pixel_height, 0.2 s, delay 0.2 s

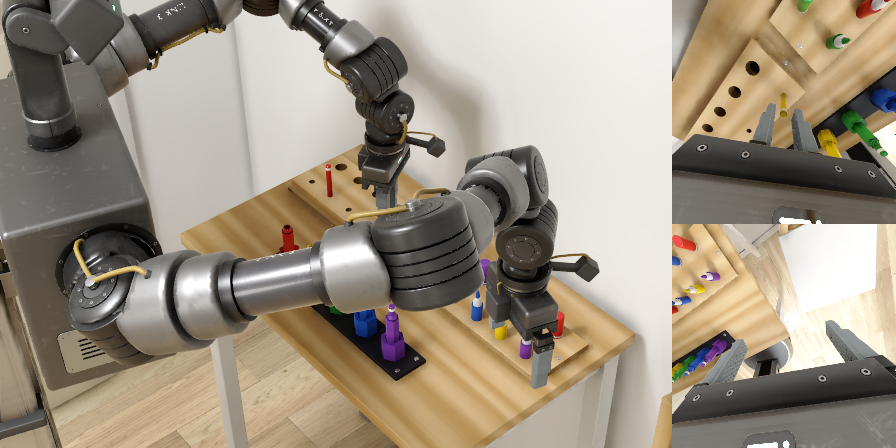R 195 1103 1062, 0 100 0, 35 0 -94, 110. L 32 1207 1509, 0 100 0, -38 0 -93, 24. Base. Camera 1316, -3 64 77, 100 5 0

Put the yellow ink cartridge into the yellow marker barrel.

R516348213 L387209102500500500500 B500500500
